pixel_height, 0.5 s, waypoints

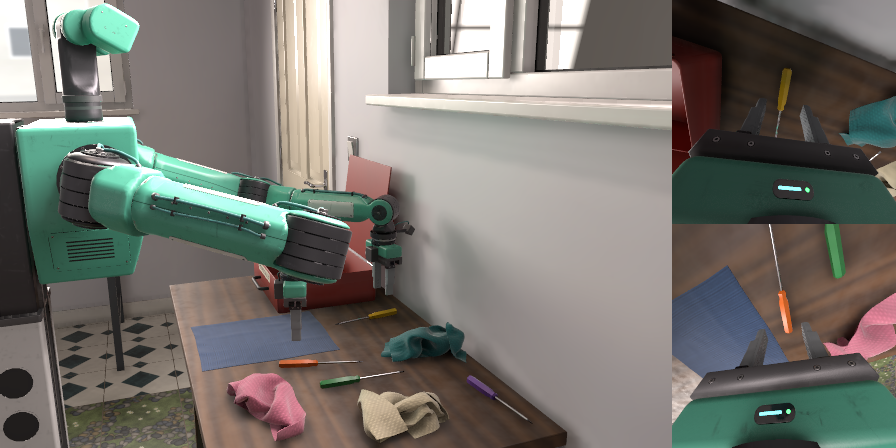R -95 529 1230, 0 100 0, 4 0 -100, 51. L 117 532 1510, -1 100 0, 45 0 -89, 51. Base. Camera 618, 0 23 97, 100 2 0

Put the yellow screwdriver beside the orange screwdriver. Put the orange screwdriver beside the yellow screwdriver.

R295360015500502500494 L384312012501497500494 B500500500
